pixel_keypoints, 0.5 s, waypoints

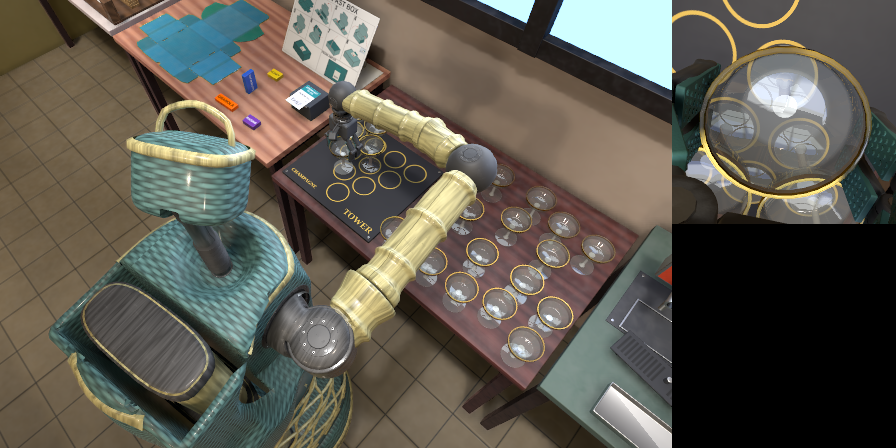R 26 -260 1504, 2 53 85, -71 -59 39, 90. Base. Camera 1279, -3 -53 -85

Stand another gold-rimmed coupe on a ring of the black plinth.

R507355516517404516497382513 B500500500
